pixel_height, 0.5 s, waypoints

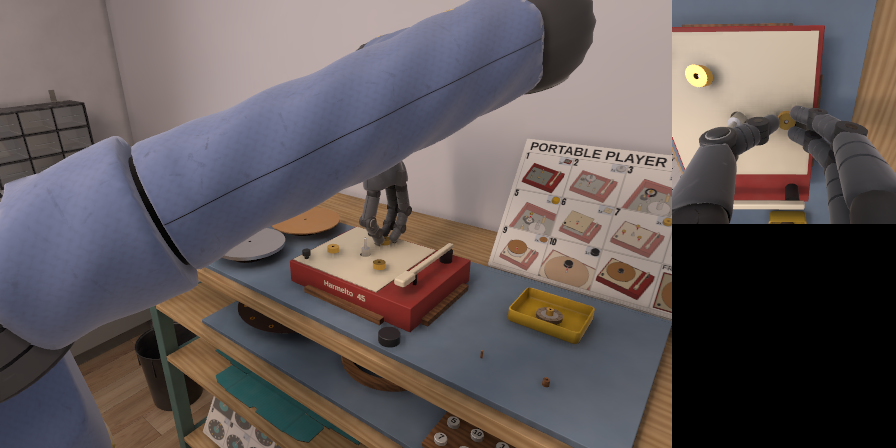R 93 418 933, -1 100 0, 70 1 71, 11, tips 0 -17 176, 15 17 178, -15 16 177. Base. Camera 506, -1 39 92, 100 3 0

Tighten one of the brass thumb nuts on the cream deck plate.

R383233088500500500511t500493500i500506500m500507500 B500500500
